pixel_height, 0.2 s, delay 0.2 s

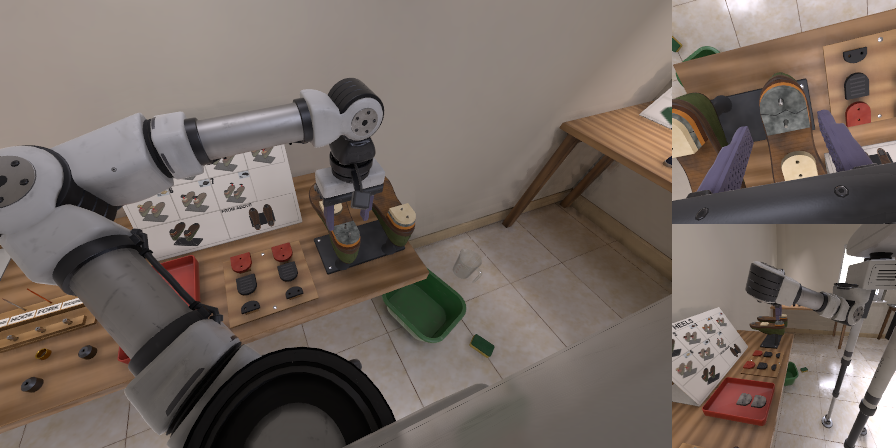R 23 398 351, -1 100 0, -94 -1 -35, 64. Base. Camera 608, 0 76 65, 100 0 0

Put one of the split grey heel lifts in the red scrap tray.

R346224190500500500500 B500500500
